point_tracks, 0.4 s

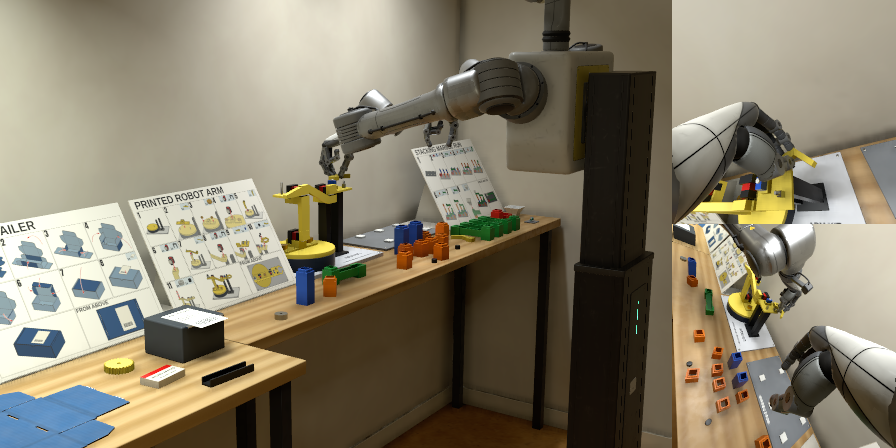R 312 -246 2669, 0 98 19, -100 2 -9, 26, tips 14 21 134, 17 80 135, 7 47 80, -11 44 71. L 3 -148 2591, -4 98 20, 95 10 -29, 6, tips 17 -40 134, 26 -62 135, 6 -62 135, -11 -47 60. Base. Camera 604, 0 -98 -20
0: (439.2, 101.4, 2.646)
1: (445.9, 141.4, 2.671)
2: (430.9, 141.6, 2.667)
3: (0.014, 0.021, 0.134)
4: (0.017, 0.080, 0.135)
5: (0.007, 0.047, 0.080)
6: (-0.011, 0.044, 0.071)
10: (337.7, 131.6, 2.568)
11: (340.2, 172.9, 2.588)
12: (331.9, 172.1, 2.595)
13: (0.017, -0.040, 0.134)
14: (0.026, -0.062, 0.135)
15: (0.006, -0.062, 0.135)
16: (-0.011, -0.047, 0.060)
base: (0.000, 0.000, 0.000)

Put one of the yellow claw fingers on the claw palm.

3: (0.014, 0.020, 0.134)
4: (0.016, 0.080, 0.135)
5: (0.007, 0.047, 0.079)
10: (337.7, 134.8, 2.570)
11: (339.4, 175.9, 2.591)
12: (332.9, 175.4, 2.597)
13: (0.015, -0.069, 0.121)
14: (0.022, -0.047, 0.128)
15: (0.006, -0.047, 0.127)
16: (-0.011, -0.046, 0.060)
